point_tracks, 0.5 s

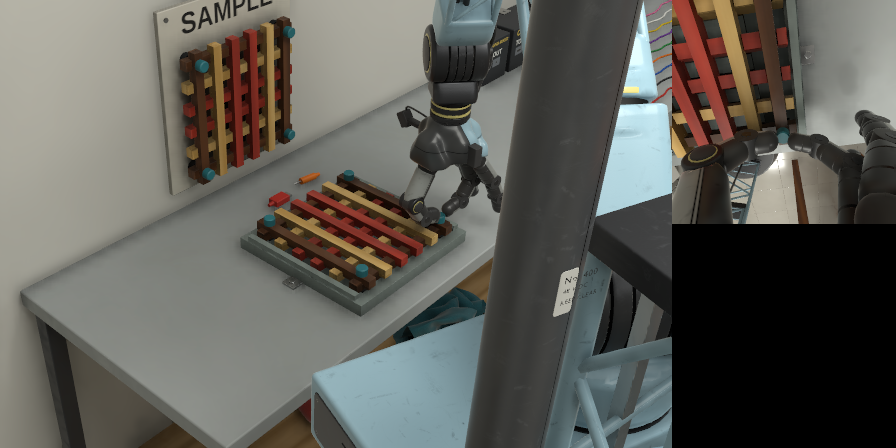R 166 -13 1428, -1 82 57, 79 -34 51, 11, tips 0 -19 158, 30 100 174, 0 15 160, -30 101 174. Camera 1676, 2 -83 -56
0: (445.9, 148.5, 1.360)
1: (432.8, 217.8, 1.420)
2: (446.9, 211.3, 1.435)
3: (0.000, -0.019, 0.158)
4: (0.030, 0.100, 0.174)
5: (0.000, 0.015, 0.160)
6: (-0.030, 0.101, 0.174)

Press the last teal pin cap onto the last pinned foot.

0: (445.9, 153.1, 1.364)
1: (435.3, 220.9, 1.427)
2: (444.5, 216.6, 1.437)
3: (0.000, -0.016, 0.156)
4: (0.030, 0.100, 0.173)
5: (0.000, 0.009, 0.158)
6: (-0.030, 0.100, 0.174)
